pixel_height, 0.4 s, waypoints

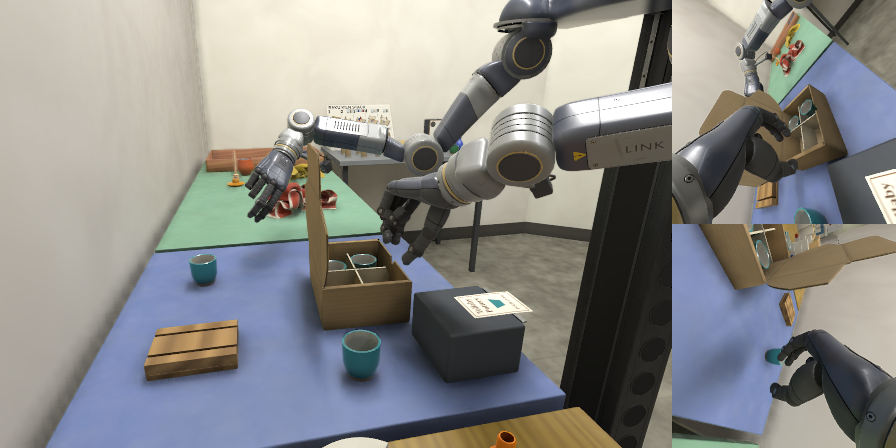R -179 259 861, -61 78 -13, 17 -3 -98, 36, tips 15 21 124, 24 72 125, 6 72 125, -10 40 66, -21 40 60. L 96 228 574, -38 92 11, 33 24 -91, 37, tips 15 -21 125, 23 -73 126, 7 -72 125, -10 -40 66, -22 -39 60. Base. Camera 374, 0 32 95, 100 1 0

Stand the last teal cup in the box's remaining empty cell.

R255211114500500500501t500500500i500500501m500500500r500500500l500500500 L399245145499500500499t500500500i500500500m500499500r500500500l500500500 B515419621
